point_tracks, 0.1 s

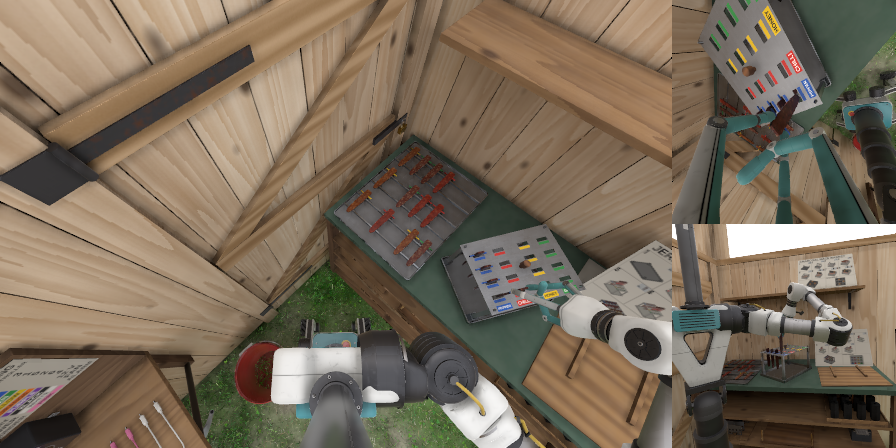R 478 179 729, -8 -3 100, -76 65 -4, 44, tips 0 -22 200, -38 -22 122, -17 10 200. Base. Camera 1034, -1 -42 -91
0: (563.8, 309.0, 0.610)
1: (531.6, 284.9, 0.731)
2: (513.2, 301.7, 0.728)
3: (0.000, -0.022, 0.200)
4: (-0.038, -0.022, 0.122)
5: (-0.017, 0.010, 0.200)
base: (0.000, 0.000, 0.000)

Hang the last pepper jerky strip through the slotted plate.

0: (562.0, 309.3, 0.615)
1: (529.7, 285.8, 0.736)
2: (512.5, 301.5, 0.733)
3: (0.000, -0.021, 0.199)
5: (-0.014, 0.007, 0.199)
